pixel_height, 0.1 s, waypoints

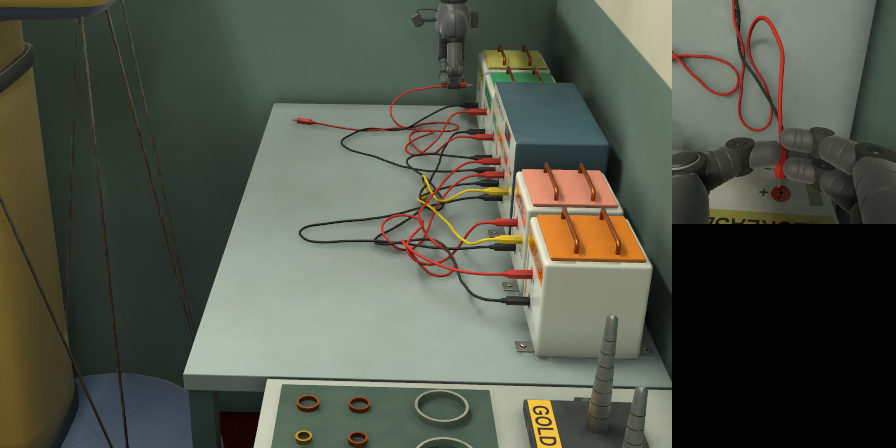R 242 606 1951, 4 100 -1, 5 1 100, 0, tips 0 -14 159, 15 6 160, -15 11 160. Base. Camera 682, 0 43 90, 100 0 0

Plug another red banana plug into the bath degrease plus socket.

R454086075501499500500t500522485i500481487m500481488 B500500500
